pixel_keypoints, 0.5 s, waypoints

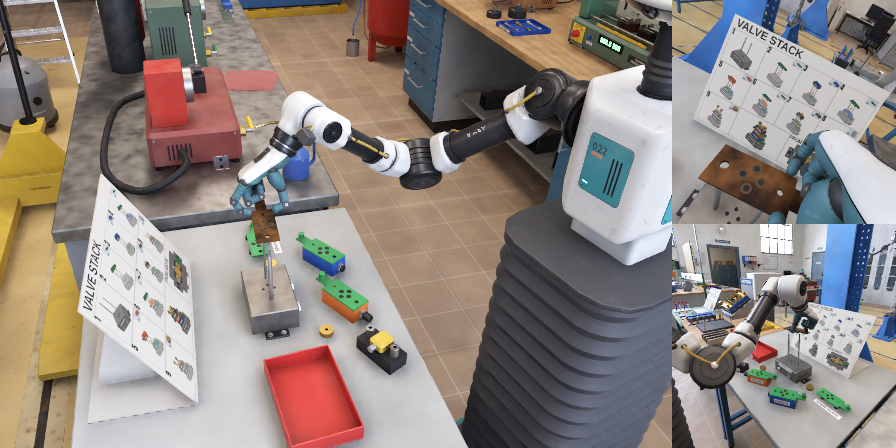R -150 -17 1210, 5 93 35, -96 14 -23, 26, tips 17 19 108, 17 74 108, 6 45 63, -11 43 56, -22 42 51. Base. Camera 1725, 2 -82 -58

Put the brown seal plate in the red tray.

R420420461437506461422511461t500513496i502487495m500500500r500500500l500500500 B500500500
